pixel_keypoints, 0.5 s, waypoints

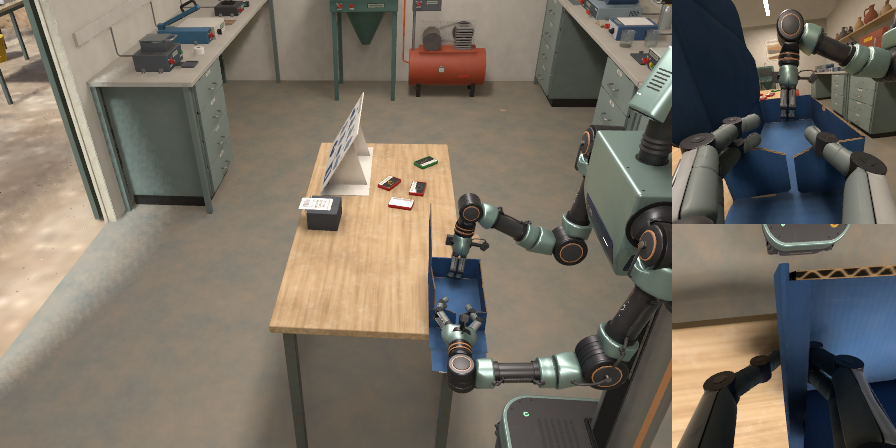R 368 155 1772, -11 86 49, -13 48 -87, 3, tips 0 -10 143, 12 11 144, -12 11 144. L 334 228 1551, 13 -57 81, 98 18 -3, 48, tips 0 32 145, 12 -34 147, -12 -33 146. Base. Camera 1955, -4 -83 -56

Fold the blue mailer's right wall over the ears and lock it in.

R624524500615568503615577498t500495501i500504500m500504500 L621674502632629502605623503t500503500i500500500m500499501 B500500500
